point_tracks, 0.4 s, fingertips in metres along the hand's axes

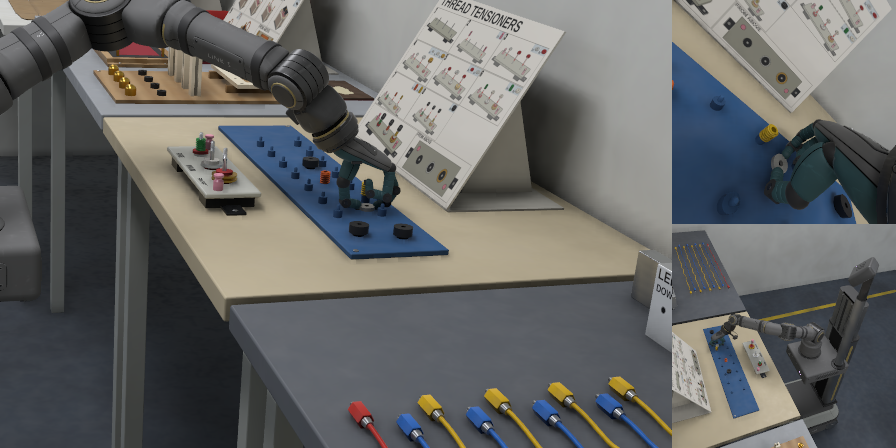R 45 -18 1563, -4 95 32, 98 -2 19, 8, tips 15 24 91, 15 52 92, 6 37 57. Base. Camera 470, 8 -95 -31
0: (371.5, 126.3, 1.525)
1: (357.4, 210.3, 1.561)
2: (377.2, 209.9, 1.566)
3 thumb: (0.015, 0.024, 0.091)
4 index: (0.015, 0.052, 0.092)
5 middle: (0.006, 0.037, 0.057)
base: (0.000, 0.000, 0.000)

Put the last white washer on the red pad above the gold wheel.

0: (350.5, 90.8, 1.513)
1: (339.8, 176.3, 1.549)
2: (353.9, 176.0, 1.553)
3 thumb: (0.015, 0.032, 0.087)
4 index: (0.017, 0.042, 0.087)
5 middle: (0.005, 0.036, 0.055)
